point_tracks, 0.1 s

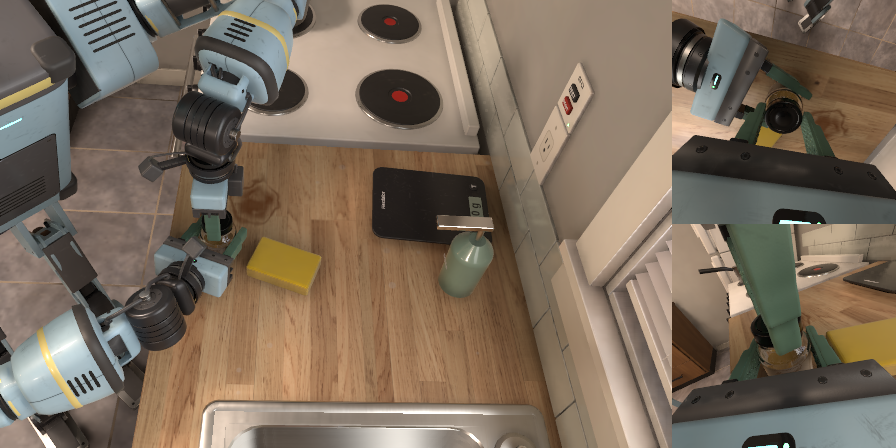R -191 9 1002, 30 -59 75, 94 31 -13, 59. L -192 -8 960, -11 60 79, -2 -80 60, 50. Camera 865, 10 -60 -79
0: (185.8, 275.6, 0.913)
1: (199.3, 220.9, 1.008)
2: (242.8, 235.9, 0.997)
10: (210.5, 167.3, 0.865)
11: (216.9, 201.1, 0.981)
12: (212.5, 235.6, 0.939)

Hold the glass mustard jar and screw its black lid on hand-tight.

0: (184.7, 275.1, 0.913)
1: (200.7, 221.4, 1.007)
2: (238.8, 234.3, 0.998)
10: (211.4, 167.2, 0.865)
11: (226.4, 205.6, 0.978)
12: (205.6, 231.0, 0.943)
